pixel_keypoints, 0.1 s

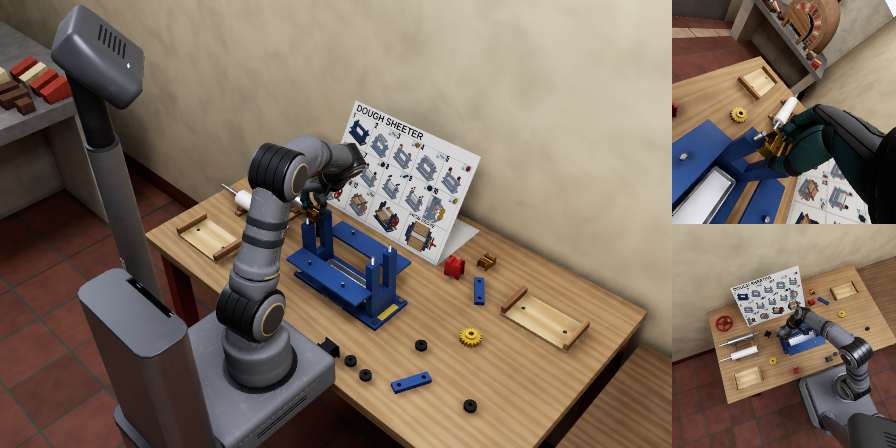R -50 -30 1646, 4 77 63, -71 -42 56, 24, tips 13 20 104, 18 56 105, 4 56 105. Base. Camera 2015, -3 -77 -64

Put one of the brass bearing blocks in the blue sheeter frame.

R475423503483487505474480500t502517496i499489496m500496498
